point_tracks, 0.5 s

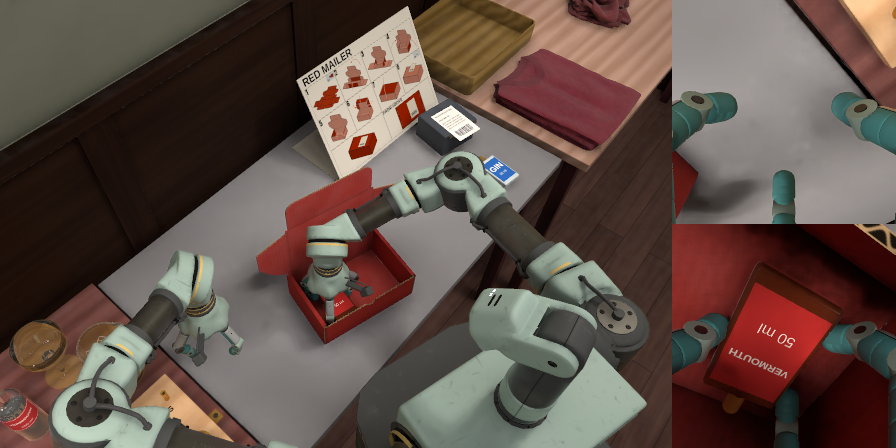R -15 175 1314, 1 59 81, -84 44 -31, 64, tips 0 -49 147, 30 19 146, -29 20 146. L -240 227 1138, 0 59 80, -83 45 -33, 72, tips 0 44 147, 38 -22 147, -38 -22 147. Base. Camera 1185, 0 -59 -81
0: (327.4, 272.6, 1.217)
1: (344.0, 291.4, 1.327)
2: (312.7, 309.5, 1.301)
3: (0.000, -0.049, 0.147)
4: (0.030, 0.019, 0.146)
5: (-0.029, 0.020, 0.146)
10: (201.1, 310.0, 1.042)
11: (191.2, 351.4, 1.123)
12: (233.3, 327.0, 1.154)
13: (0.000, 0.044, 0.147)
14: (0.038, -0.022, 0.147)
15: (-0.038, -0.022, 0.147)
base: (0.000, 0.000, 0.000)

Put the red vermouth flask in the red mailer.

0: (327.4, 273.4, 1.221)
1: (341.1, 293.7, 1.329)
2: (315.6, 308.4, 1.307)
3: (0.000, -0.029, 0.143)
4: (0.028, 0.007, 0.144)
5: (-0.026, 0.007, 0.143)
10: (201.1, 310.0, 1.042)
11: (191.1, 351.5, 1.123)
12: (233.3, 326.9, 1.154)
